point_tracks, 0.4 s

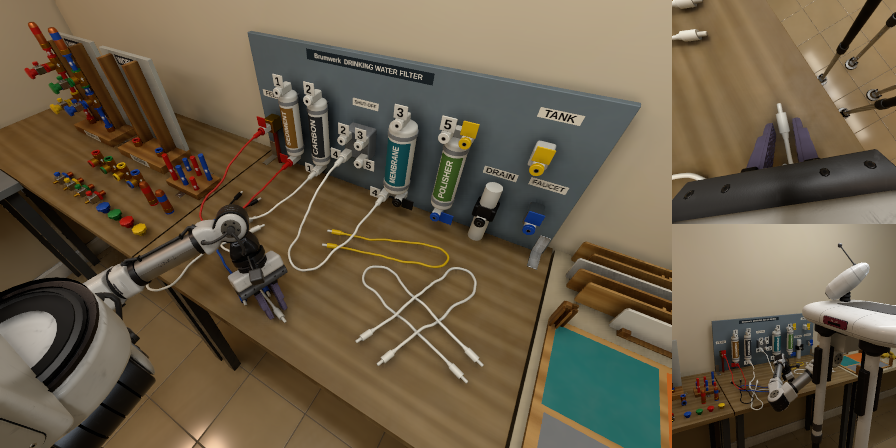R -137 192 747, 32 86 38, -77 48 -42, 25. Base. Camera 684, -4 -69 -72
0: (252.5, 264.3, 0.701)
1: (283.0, 301.9, 0.757)
2: (266.2, 313.4, 0.738)
base: (0.000, 0.000, 0.000)

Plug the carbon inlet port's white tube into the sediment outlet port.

0: (252.5, 264.3, 0.701)
1: (278.4, 304.9, 0.751)
2: (270.9, 310.1, 0.743)
